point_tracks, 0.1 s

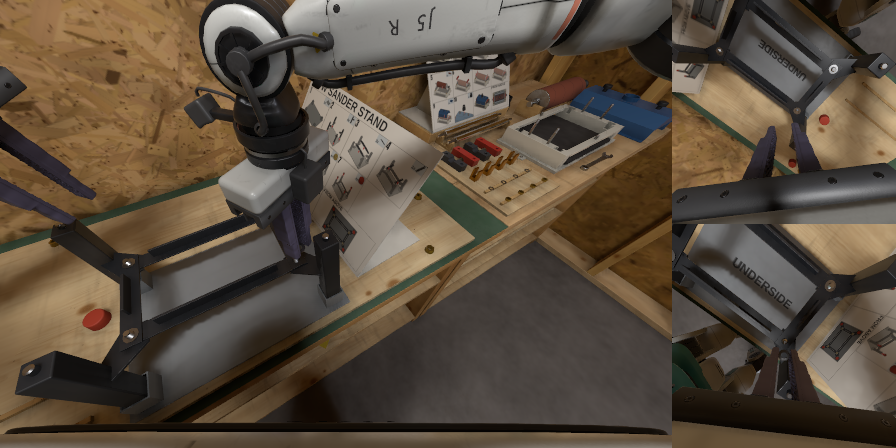R -60 31 382, 0 64 77, 51 -66 55, 18. L -339 -28 310, -7 45 89, -27 85 -45, 27. Base. Head 0 50. Camera 504, 0 -64 -77
0: (284.4, 184.1, 0.290)
1: (289.3, 251.5, 0.372)
2: (303.9, 234.3, 0.392)
10: (-63.1, 125.0, 0.203)
11: (53.2, 216.6, 0.300)
12: (81.2, 186.4, 0.321)
base: (0.000, 0.000, 0.000)
head: (0.001, 0.873)

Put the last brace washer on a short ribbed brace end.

0: (286.8, 195.6, 0.304)
1: (291.6, 257.6, 0.387)
2: (304.5, 241.6, 0.406)
10: (-63.0, 125.1, 0.203)
11: (53.3, 216.6, 0.300)
12: (81.3, 186.4, 0.321)
